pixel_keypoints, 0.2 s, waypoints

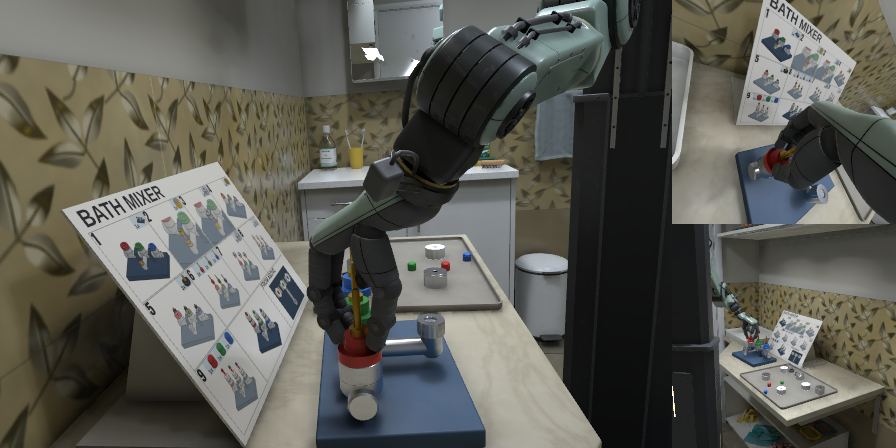R 23 108 486, 7 97 23, -68 -12 72, 22, tips 17 35 148, 31 76 149, 8 77 150, -13 52 67. Base. Camera 337, -7 -97 -23

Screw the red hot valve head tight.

R515484501535661504509646498t499500500i500501500m500501500r500500500 B500500500
